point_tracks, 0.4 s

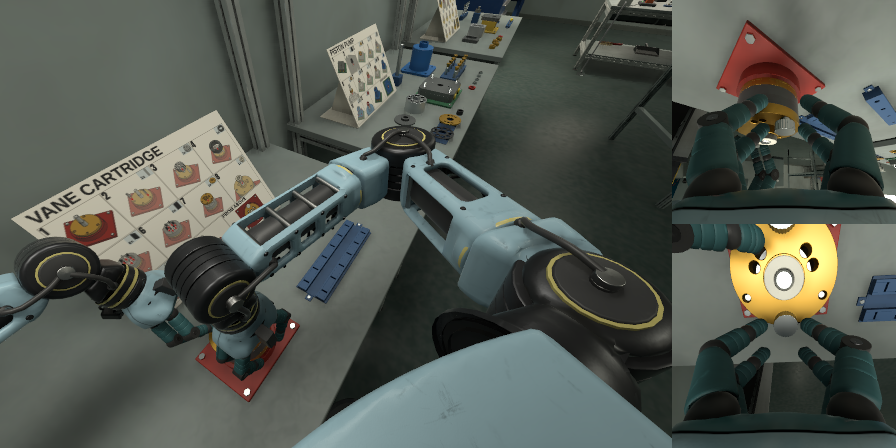R -126 197 437, 0 64 76, 53 -65 54, 33, tips 18 -24 131, 19 25 131, -19 25 131, -19 -24 131. L -234 165 476, 46 52 72, -16 -75 64, 32, tips 19 24 131, 19 -24 131, -19 -25 131, -19 25 131. Base. Camera 575, 0 -65 -76
0: (239.0, 314.3, 0.345)
1: (248.0, 356.3, 0.422)
2: (270.0, 327.8, 0.451)
3: (0.018, -0.024, 0.131)
4: (0.019, 0.025, 0.131)
5: (-0.019, 0.025, 0.131)
6: (-0.019, -0.024, 0.131)
10: (140.5, 292.3, 0.390)
11: (208.4, 300.3, 0.493)
12: (204.0, 328.4, 0.459)
13: (0.019, 0.024, 0.131)
14: (0.019, -0.024, 0.131)
15: (-0.019, -0.025, 0.131)
16: (-0.019, 0.025, 0.131)
base: (0.000, 0.000, 0.000)

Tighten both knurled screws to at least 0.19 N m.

0: (244.5, 303.7, 0.355)
1: (262.5, 349.5, 0.429)
2: (263.7, 317.7, 0.463)
3: (0.018, -0.025, 0.131)
10: (140.8, 292.1, 0.391)
11: (208.7, 300.0, 0.494)
12: (204.4, 328.0, 0.460)
